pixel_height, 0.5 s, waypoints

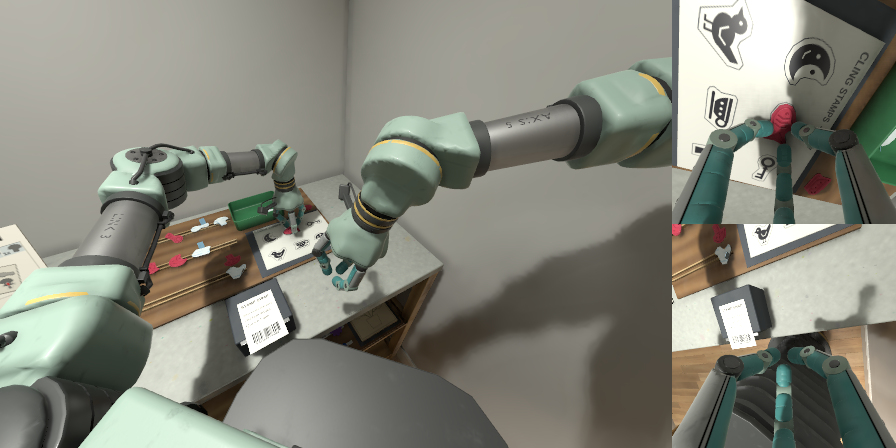R 0 339 243, -32 95 8, 92 33 -23, 11, tips 0 -14 147, 12 7 147, -12 7 147. L -146 506 553, 0 100 0, -98 0 19, 24, tips 0 18 147, 19 -11 147, -17 -10 146. Base. Camera 538, 0 67 74, 100 0 0

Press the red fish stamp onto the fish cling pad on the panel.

R335271199500500500501t500499501i500500500m500500500 L292224032500500500513t500509500i503498500m495497500 B500500500
